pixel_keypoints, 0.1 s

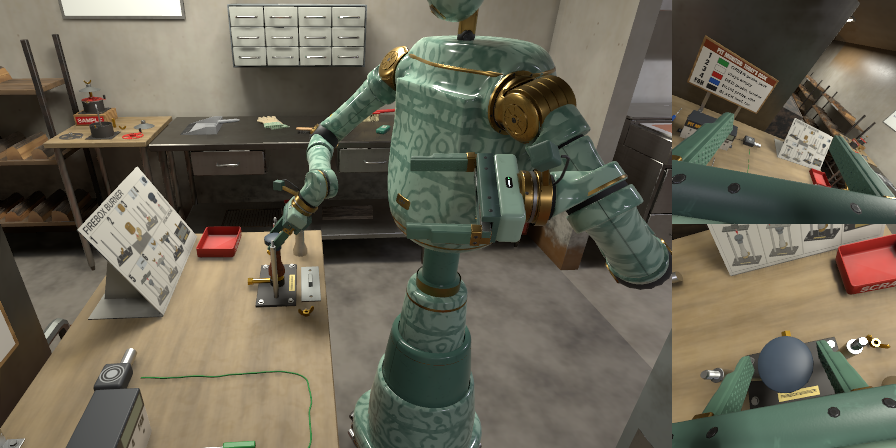R -170 42 1204, -64 70 33, -6 -48 88, 73. L 105 -37 562, -98 -3 20, 15 -75 64, 110. Base. Camera 757, 1 -88 -47

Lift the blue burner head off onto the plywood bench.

R464478502436536502438510502 B500500500
